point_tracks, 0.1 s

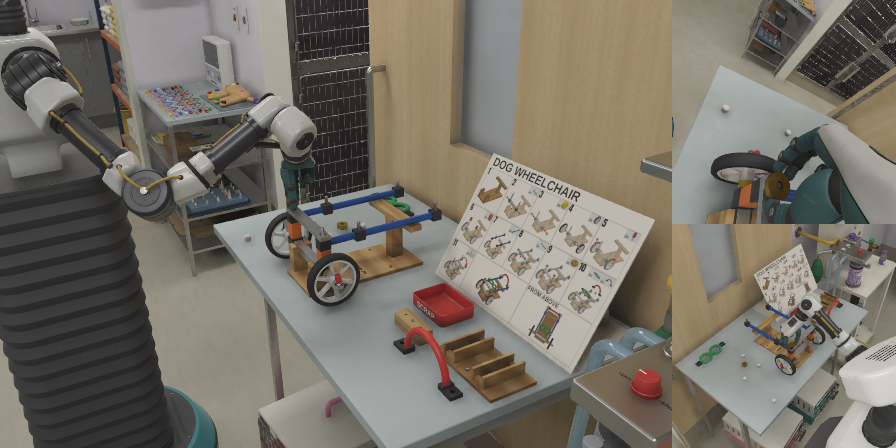R -98 -54 1467, 5 91 42, -9 -41 91, 27, tips 15 25 125, 24 67 126, 6 68 125, -10 40 66, -21 39 59. Base. Camera 734, -5 -91 -42
0: (287.9, 149.6, 1.417)
1: (292.5, 203.5, 1.446)
2: (291.8, 195.7, 1.489)
3: (0.015, 0.025, 0.125)
4: (0.024, 0.067, 0.126)
5: (0.006, 0.068, 0.125)
6: (-0.010, 0.040, 0.066)
7: (-0.021, 0.039, 0.059)
base: (0.000, 0.000, 0.000)

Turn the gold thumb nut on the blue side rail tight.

0: (288.1, 149.5, 1.418)
1: (293.3, 203.0, 1.449)
2: (291.2, 196.0, 1.488)
3: (0.015, 0.027, 0.124)
4: (0.024, 0.065, 0.125)
5: (0.005, 0.068, 0.125)
6: (-0.010, 0.041, 0.065)
